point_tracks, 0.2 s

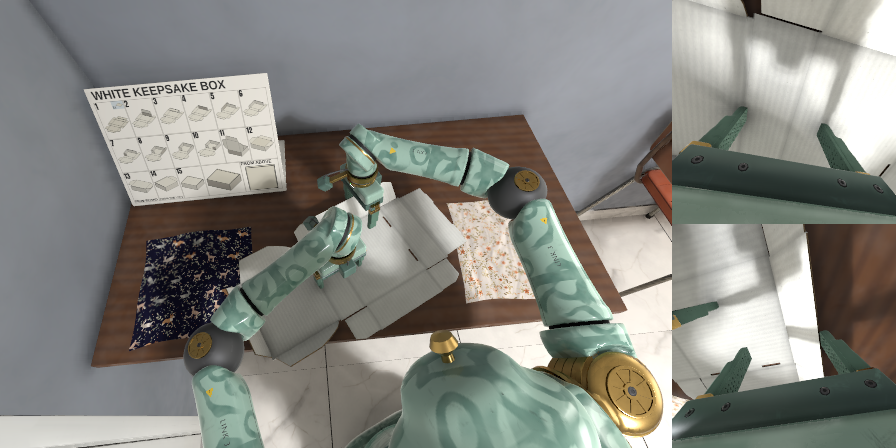R 60 -38 833, 4 53 85, -51 -72 47, 94. L 8 114 799, 2 49 87, 85 -46 24, 96. Base. Camera 764, -2 -50 -87
0: (360.4, 176.0, 0.732)
1: (371.9, 224.1, 0.806)
2: (346.9, 192.0, 0.860)
10: (337.9, 249.9, 0.694)
11: (358.6, 259.1, 0.813)
12: (317.3, 283.1, 0.785)
base: (0.000, 0.000, 0.000)

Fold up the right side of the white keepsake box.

0: (364.8, 177.4, 0.727)
1: (374.4, 226.6, 0.799)
2: (349.2, 194.5, 0.854)
10: (338.0, 252.2, 0.706)
11: (357.8, 261.0, 0.825)
12: (317.3, 285.1, 0.796)
